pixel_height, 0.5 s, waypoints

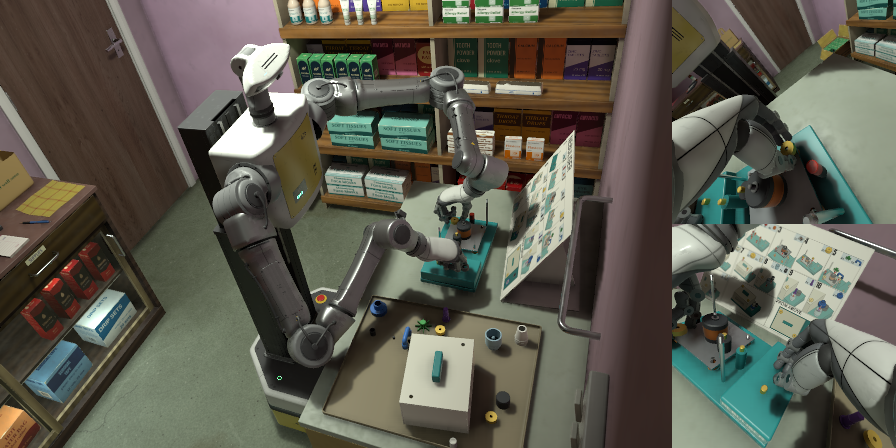R 117 1106 1059, 14 95 26, 98 -10 -19, 5, tips 17 40 134, 26 61 136, 7 61 135, -11 44 71. L 162 1118 1252, 0 100 0, 91 0 -42, 23, tips 15 -31 134, 25 -69 135, 7 -71 135, -11 -45 63. Base. Camera 1168, -12 65 75, 98 18 0

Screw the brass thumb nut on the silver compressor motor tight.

R449266049501500502510t500499500i500499499m501518508r500500500 L454217050500373500499t500500499i500500500m500501500r500500500 B500500500
